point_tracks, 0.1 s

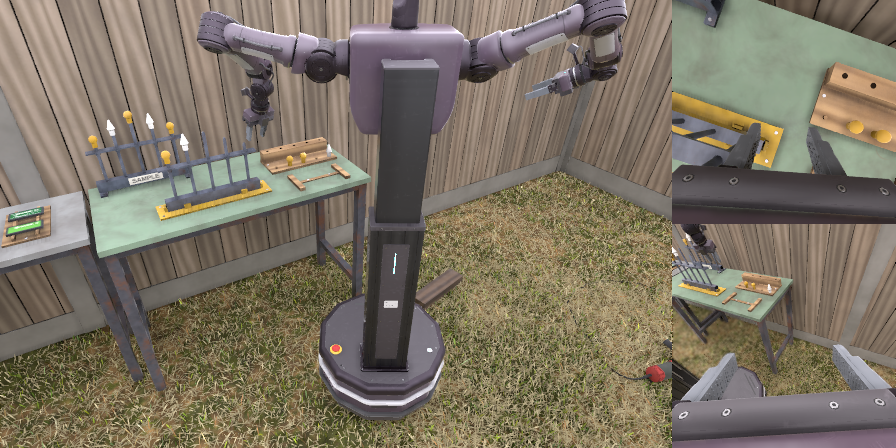R 673 -452 1435, -73 16 66, 53 -47 70, 110. L -315 -348 1648, -25 63 73, 73 -38 58, 52. Base. Camera 1615, 0 -83 -56
0: (570.8, 77.0, 1.356)
1: (528.0, 95.5, 1.390)
2: (535.7, 85.8, 1.481)
10: (258.3, 108.7, 1.561)
11: (262.4, 131.9, 1.669)
12: (246.9, 136.6, 1.628)
base: (0.000, 0.000, 0.000)

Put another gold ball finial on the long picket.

0: (570.9, 77.0, 1.356)
1: (528.0, 95.5, 1.390)
2: (535.7, 85.9, 1.481)
10: (267.0, 114.1, 1.599)
11: (271.7, 136.3, 1.708)
12: (255.9, 140.5, 1.671)
